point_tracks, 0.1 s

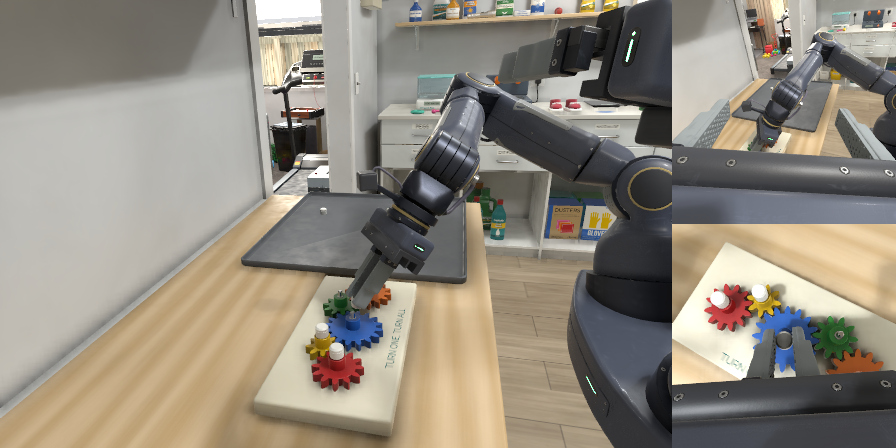R 33 102 655, -53 84 12, -32 -34 89, 17. L 189 -108 345, -15 -23 96, 98 10 18, 110. Camera 424, -4 -93 -36
0: (404.2, 223.8, 0.641)
1: (362.8, 299.8, 0.639)
2: (353.5, 287.8, 0.672)
10: (747.8, 61.3, 0.229)
11: (658.9, 92.8, 0.356)
12: (507.0, 65.5, 0.333)

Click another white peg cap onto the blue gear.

0: (398.9, 231.5, 0.642)
1: (355.3, 304.4, 0.647)
2: (350.3, 297.6, 0.665)
10: (747.4, 61.3, 0.229)
11: (658.7, 92.9, 0.356)
12: (506.7, 65.6, 0.333)
